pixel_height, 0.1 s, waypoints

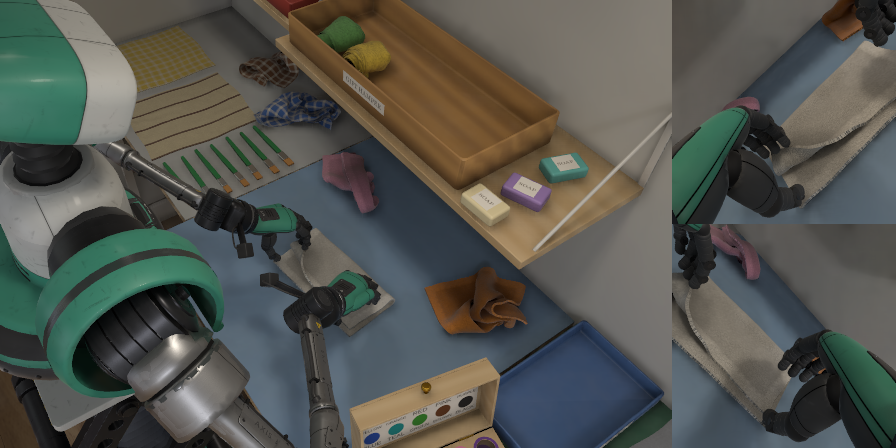R 31 1030 705, 11 98 16, 56 -19 81, 48, tips 15 15 124, 21 78 125, 4 79 125, -13 79 121, -27 81 109. L -86 1048 860, 17 98 7, -89 19 -42, 46, tips 15 -16 124, 21 -77 125, 3 -78 125, -12 -78 122, -28 -80 110. Base. Camera 1092, 1 75 67, 100 -1 0

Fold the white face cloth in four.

R346305067501500499502t500500500i500499500m500499500r500499500l500499500 L289248046499500502499t500500500i500500500m500500500r500500500l500500500
